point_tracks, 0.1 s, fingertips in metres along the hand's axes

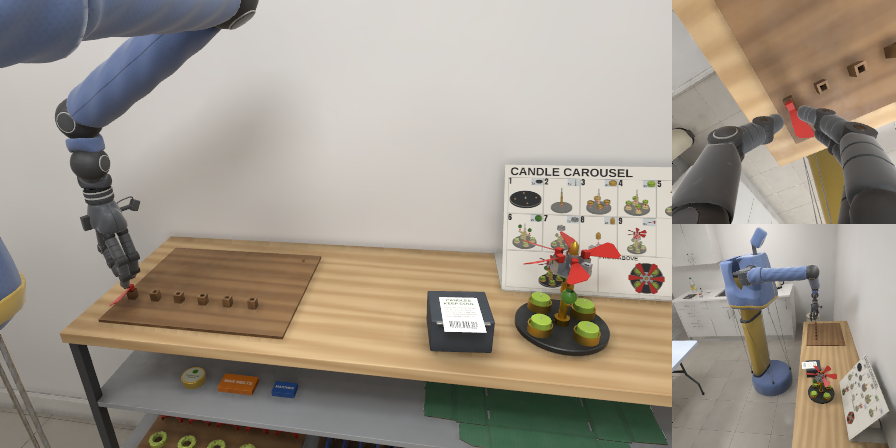R -513 108 1147, 5 91 42, 74 25 -63, 30, tips 0 -12 177, 15 27 178, -15 54 178. Base. Camera 638, -5 -91 -41
0: (105.9, 222.8, 1.097)
1: (113.6, 265.6, 1.163)
2: (123.2, 272.0, 1.132)
3 thumb: (0.000, -0.012, 0.177)
4 index: (0.015, 0.027, 0.178)
5 middle: (-0.015, 0.054, 0.178)
base: (0.000, 0.000, 0.000)

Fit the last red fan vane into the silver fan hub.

0: (106.6, 223.3, 1.097)
1: (114.4, 266.1, 1.162)
2: (123.9, 272.5, 1.131)
3 thumb: (0.000, -0.011, 0.177)
4 index: (0.015, 0.026, 0.178)
